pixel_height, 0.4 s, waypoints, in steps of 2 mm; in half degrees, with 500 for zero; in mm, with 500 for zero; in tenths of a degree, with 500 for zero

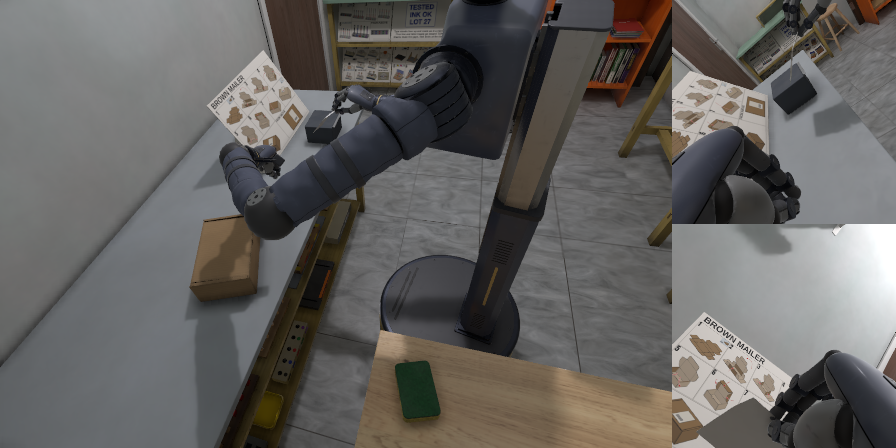R -70 630 1098, -74 57 36, -52 -82 24, 0, tips 15 42 124, 21 54 125, 4 53 125, -12 50 121, -28 51 109. L -263 677 848, 4 98 20, -20 21 -96, 0, tips 15 -41 124, 21 -51 126, 4 -50 125, -13 -51 122, -28 -53 109. Base. Camera 1583, -9 73 68, 99 12 0

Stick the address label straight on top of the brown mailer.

R317118480499512500500t501507498i500495498m500497499r500500500l500500500 L274173453t501497499i500504499m500501499r500499500l500500500 B500500500
